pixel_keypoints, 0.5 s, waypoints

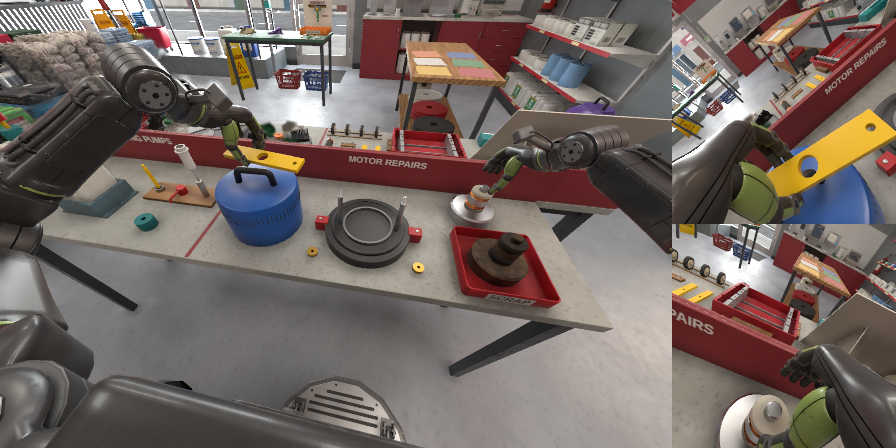R 427 -125 617, -20 51 84, 26 -80 54, 72, tips 15 3 124, 21 90 126, 4 91 126, -12 91 122, -28 92 108. L -194 -161 512, 10 58 81, -35 79 -51, 34, tips 15 -21 124, 24 -70 126, 7 -71 125, -10 -43 56, -22 -42 51. Base. Camera 522, 0 -67 -74

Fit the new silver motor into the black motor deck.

R677411588644474574640437575t500500501i500501500m500500500r500500500l500500500 L389313499411402506420386492t503472491i498515496m499513496r500501501l501501501 B500500500
